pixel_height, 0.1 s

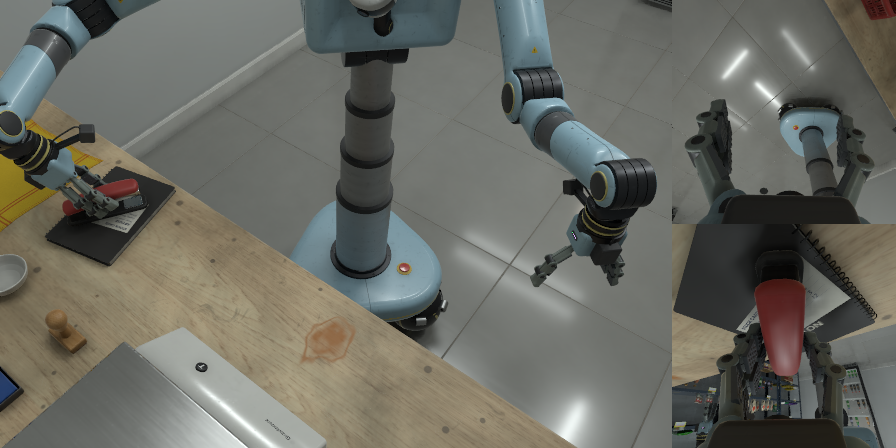R -432 804 748, 45 88 17, -34 -1 94, 44. L 401 804 565, 0 100 0, -99 0 -12, 104. Camera 854, 0 76 65, 100 0 0

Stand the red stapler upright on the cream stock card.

R104196051500500500518 L570278050
